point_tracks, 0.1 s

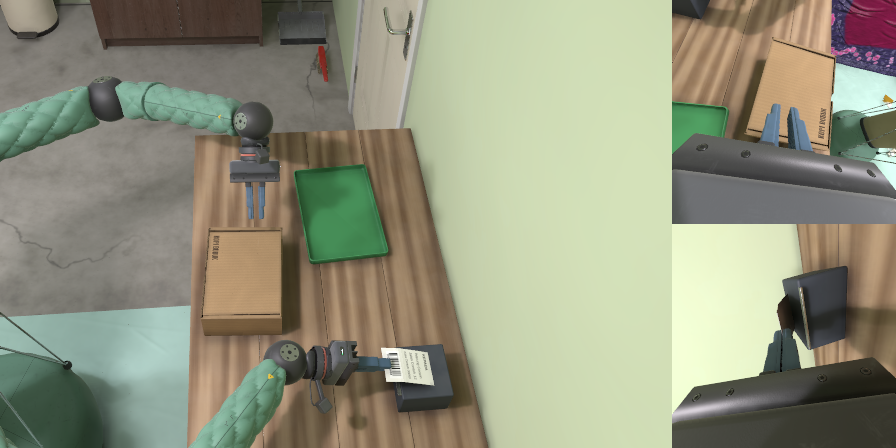R 99 290 1381, 96 8 27, -26 60 76, 0. L -182 -24 1528, 1 99 14, -100 2 -9, 12. Base. Camera 1382, 6 -60 -80
0: (327.1, 362.4, 1.348)
1: (384.7, 361.5, 1.373)
2: (381.6, 365.8, 1.388)
10: (253.8, 159.8, 1.512)
11: (248.2, 212.7, 1.527)
12: (262.3, 212.4, 1.530)
base: (0.000, 0.000, 0.000)

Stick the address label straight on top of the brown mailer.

0: (317.3, 350.2, 1.336)
1: (375.6, 349.5, 1.361)
2: (372.2, 354.4, 1.378)
10: (253.8, 159.9, 1.512)
11: (248.2, 212.8, 1.527)
12: (262.4, 212.5, 1.530)
